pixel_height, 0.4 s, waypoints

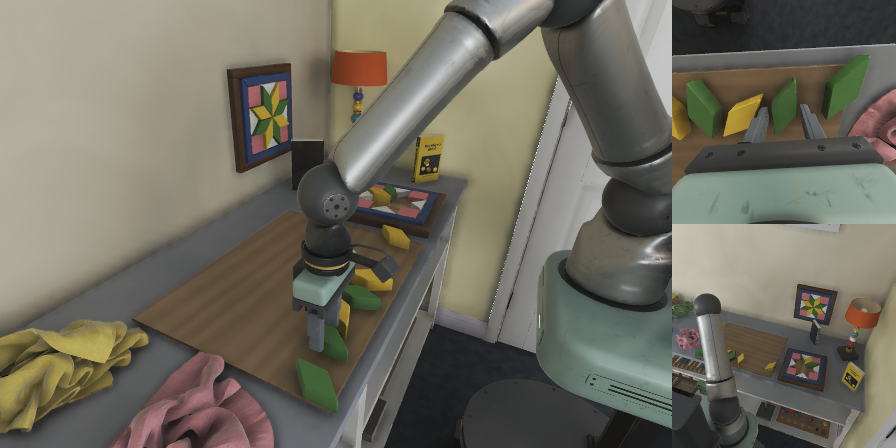R -4 408 434, 0 100 0, -40 0 -91, 45. Base. Camera 446, 1 46 89, 100 -3 0

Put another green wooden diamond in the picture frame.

R324329038500500500484 B500500500
